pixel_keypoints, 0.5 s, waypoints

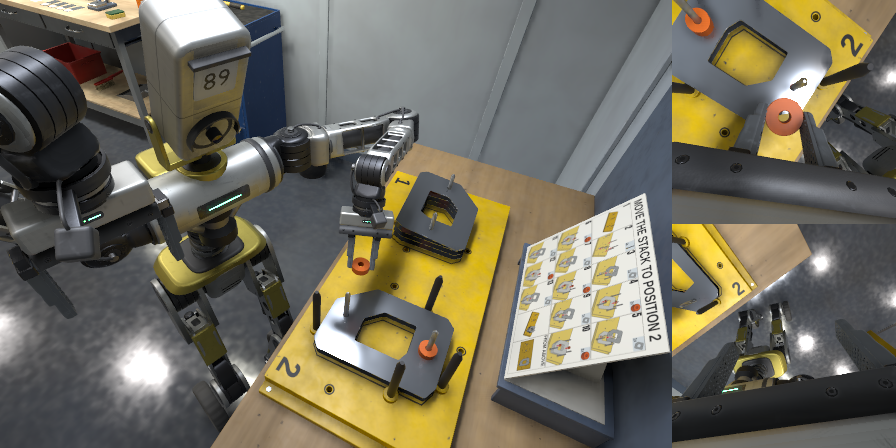R -238 57 423, -4 71 70, -73 45 -50, 110. L 56 86 834, -9 93 36, -99 -10 3, 38. Base. Camera 814, 4 -71 -70

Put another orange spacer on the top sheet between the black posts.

R242452501343533501225623501 L517511474501586474522590473 B500500500
